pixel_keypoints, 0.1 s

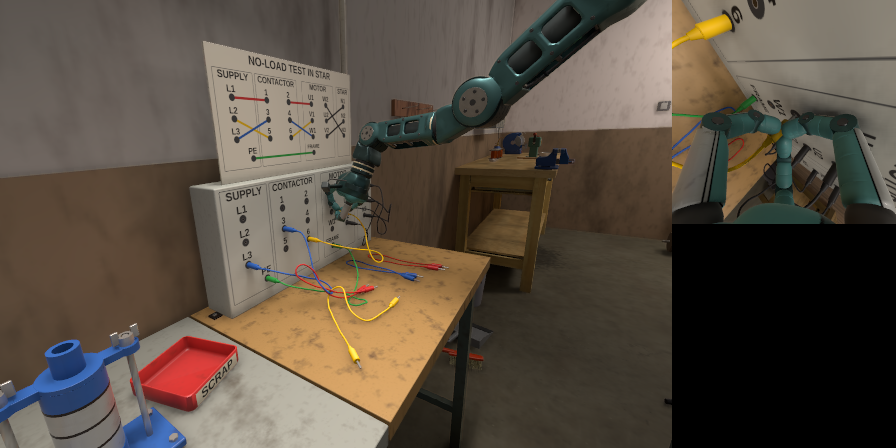R 3 -35 924, -39 57 72, 9 -76 65, 6, tips 0 -13 137, 6 3 133, -13 8 137. Base. Camera 381, -4 -96 -27

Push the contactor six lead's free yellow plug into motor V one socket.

R521444506500485506500478499t500511492i491495492m515491488
